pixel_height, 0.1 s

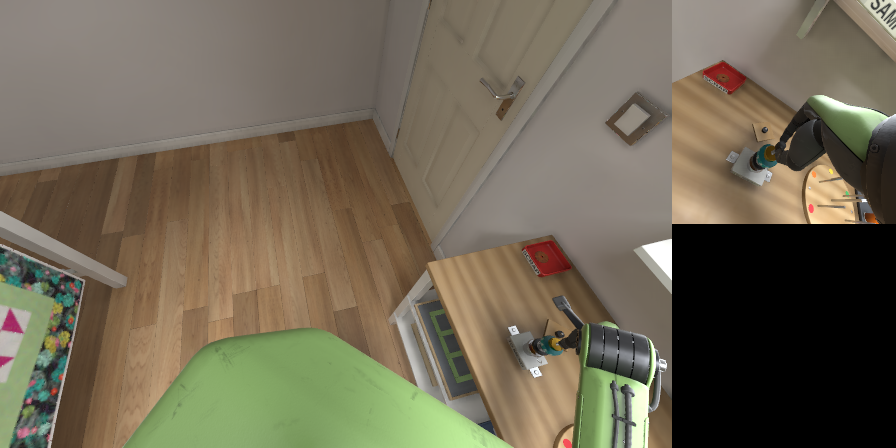R 495 625 82, 0 100 0, 97 0 23, 4, tips 14 35 122, 16 62 124, 7 45 63, -10 43 56. Base. Camera 789, 0 86 51, 100 0 0

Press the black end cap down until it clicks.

R571340171500502500496t501503499i501497499m500500500r500500500 B500500500
